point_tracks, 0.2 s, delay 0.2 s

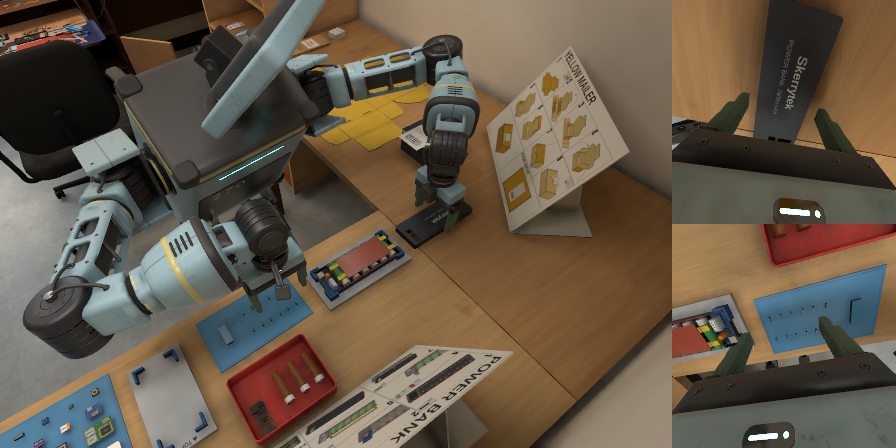R -112 138 826, 4 64 77, -82 46 -34, 92. L 240 -25 1009, 4 64 77, 58 61 -54, 92. Base. Camera 802, -4 -64 -77
0: (269.6, 257.3, 0.734)
1: (303.0, 277.7, 0.845)
2: (254.5, 306.4, 0.807)
10: (440.4, 177.5, 0.917)
11: (449.2, 227.0, 0.979)
12: (417.1, 199.5, 1.039)
base: (0.000, 0.000, 0.000)

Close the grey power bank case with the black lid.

10: (439.7, 179.3, 0.920)
11: (448.5, 228.5, 0.982)
12: (416.5, 201.1, 1.043)
